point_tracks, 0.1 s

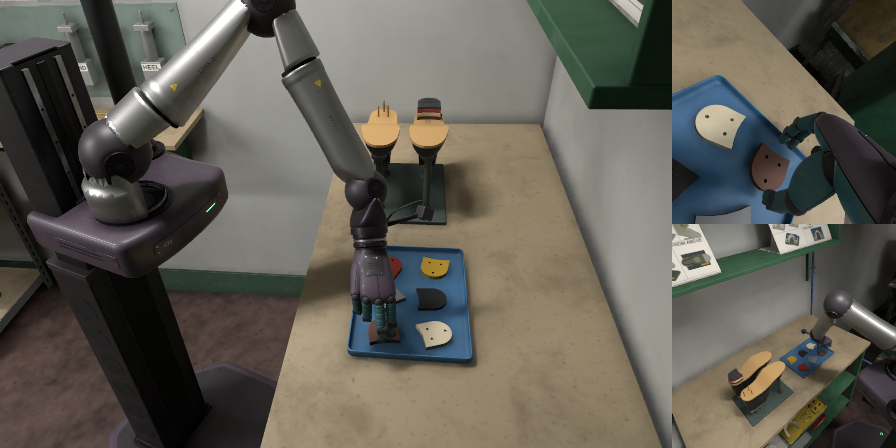R 85 173 955, 5 80 60, 5 59 -80, 62, tips 15 9 124, 24 85 125, 6 85 125, -10 40 66, -21 39 60. Base. Camera 1576, -6 -80 -60
0: (381.6, 268.4, 0.883)
1: (379.0, 301.7, 0.988)
2: (384.4, 334.9, 0.922)
3: (0.015, 0.009, 0.124)
4: (0.024, 0.085, 0.125)
5: (0.006, 0.085, 0.125)
6: (-0.010, 0.040, 0.066)
7: (-0.021, 0.039, 0.060)
base: (0.000, 0.000, 0.000)

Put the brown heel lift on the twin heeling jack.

0: (381.5, 277.2, 0.896)
1: (379.1, 309.2, 1.000)
2: (384.3, 342.5, 0.935)
3: (0.015, 0.008, 0.124)
4: (0.023, 0.085, 0.125)
5: (0.006, 0.086, 0.125)
6: (-0.010, 0.040, 0.067)
